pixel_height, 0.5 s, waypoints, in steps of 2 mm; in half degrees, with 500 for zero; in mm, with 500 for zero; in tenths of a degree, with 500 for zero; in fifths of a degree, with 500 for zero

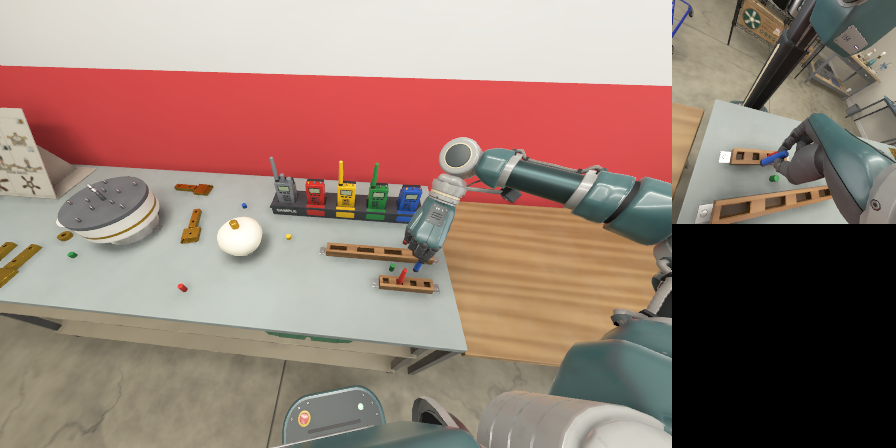R 204 451 281, 0 100 0, -52 0 -85, 0, tips 15 37 124, 16 58 125, 7 44 65, -10 41 58, -21 40 52. Base. Head -9 50. Camera 1380, 0 77 64, 100 0 0

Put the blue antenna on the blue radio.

R419196496500547500501t501513496i502488496m500500498r499501499l500501499 B500500500
